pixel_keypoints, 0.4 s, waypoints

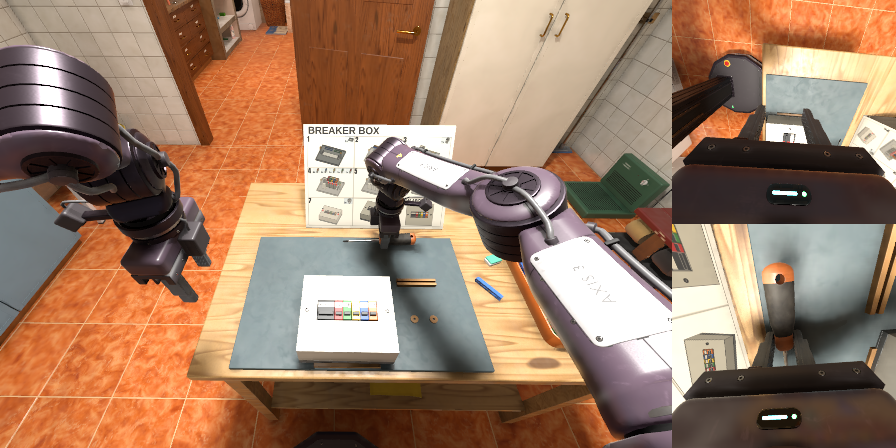R 134 44 789, 2 67 74, -1 74 -67, 26. L -218 83 435, 0 67 74, 1 -74 67, 53. Base. Camera 651, 0 -67 -74

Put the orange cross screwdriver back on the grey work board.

R551481510545522498546529521 L324501500 B500500500
